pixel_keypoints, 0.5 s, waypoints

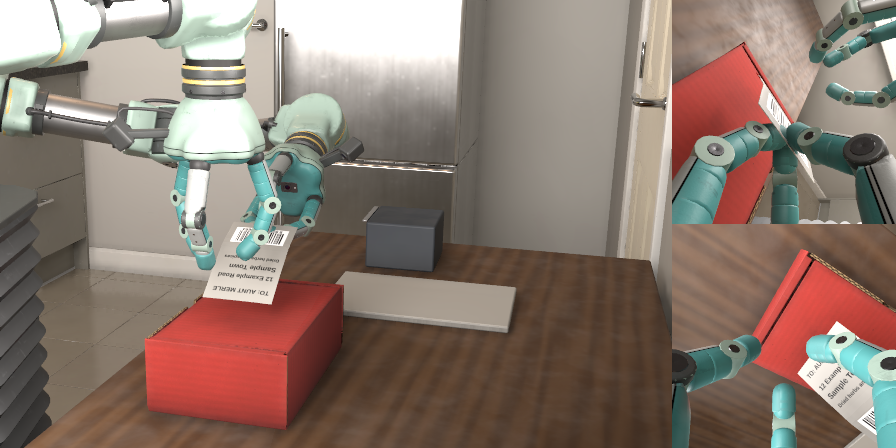R -117 23 880, -2 97 25, 24 -24 94, 38, tips 0 -27 147, 23 13 146, -23 13 146. L -79 6 1012, -23 56 -79, -6 -82 -57, 0, tips 0 9 146, 6 -2 145, -5 -2 146. Base. Camera 1205, 2 -97 -25

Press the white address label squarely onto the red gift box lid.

R379353497369546495392522500t500500500i500500500m500500500 L458427493426494490428524495t500486492i481509487m519510486 B500500500
